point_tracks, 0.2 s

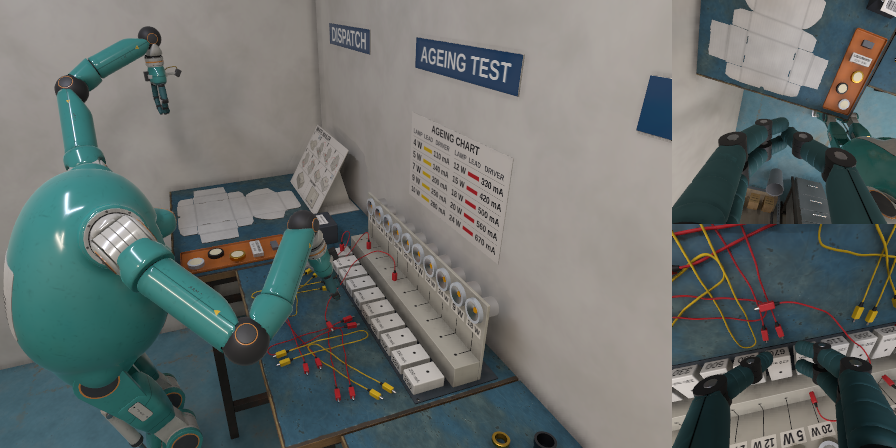R -4 174 1226, 31 73 61, -26 -55 79, 24, tips 0 -21 145, 12 20 146, -12 20 146. L -604 -402 1635, 4 89 45, 54 36 -76, 0, tips 0 6 145, 12 -3 146, -12 -3 146. Base. Camera 824, -3 -89 -45
0: (318.5, 257.9, 1.153)
1: (335.6, 294.7, 1.209)
2: (331.3, 283.6, 1.244)
3: (0.000, -0.021, 0.145)
4: (0.012, 0.020, 0.146)
5: (-0.012, 0.020, 0.146)
10: (156.0, 73.1, 1.581)
11: (163.9, 109.0, 1.627)
12: (162.4, 108.0, 1.643)
13: (0.000, 0.006, 0.145)
14: (0.012, -0.003, 0.146)
15: (-0.012, -0.003, 0.146)
base: (0.000, 0.000, 0.000)

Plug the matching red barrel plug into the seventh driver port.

0: (319.4, 260.8, 1.158)
1: (333.3, 299.8, 1.209)
2: (324.9, 291.1, 1.242)
3: (0.000, -0.020, 0.145)
5: (-0.012, 0.021, 0.146)
10: (156.1, 73.1, 1.581)
11: (164.0, 109.0, 1.627)
12: (162.5, 108.0, 1.643)
13: (0.000, 0.004, 0.144)
14: (0.012, -0.002, 0.146)
15: (-0.012, -0.002, 0.146)
